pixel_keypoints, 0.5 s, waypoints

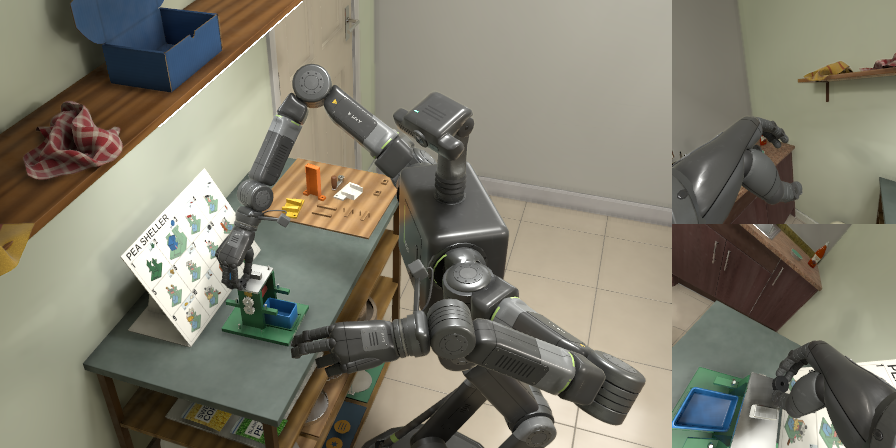R -237 144 1868, 3 80 60, -55 52 -65, 18, tips 15 31 124, 23 64 125, 6 64 125, -10 41 57, -21 41 52. L -31 201 1202, -65 33 69, 75 10 66, 61, tips 15 -8 124, 24 -85 125, 6 -85 125, -10 -40 66, -21 -39 59. Base. Camera 1382, -3 -80 -59

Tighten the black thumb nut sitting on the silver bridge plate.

R400528500409580497402587503t501508498i499498500m500497499r499502498l500500499 L530657500500682502460683499t500500500i500500500m500500500r500500500l500500500 B500500500
